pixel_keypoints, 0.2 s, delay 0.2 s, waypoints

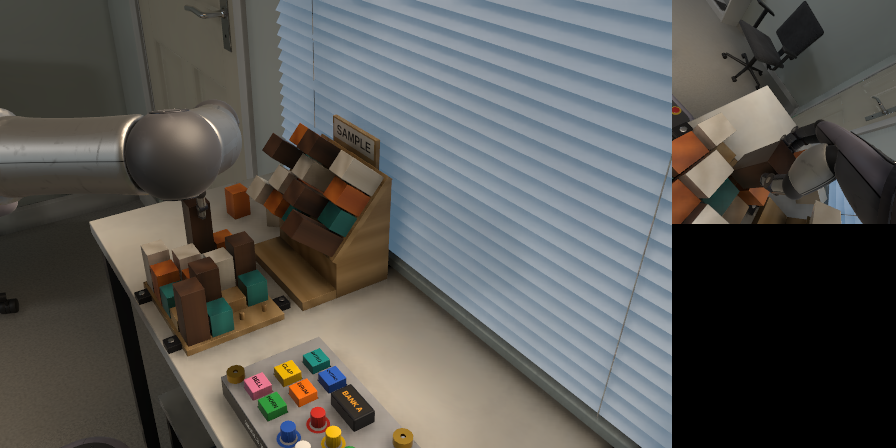R -231 -29 1079, 3 85 53, -56 -43 71, 31, tips 13 16 104, 20 60 105, 5 59 106, -8 36 47. Base. Camera 1390, 0 -86 -51

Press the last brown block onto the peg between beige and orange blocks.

R351393512366497516357483506t501516496i499493498m500491497r500499501 B500500500
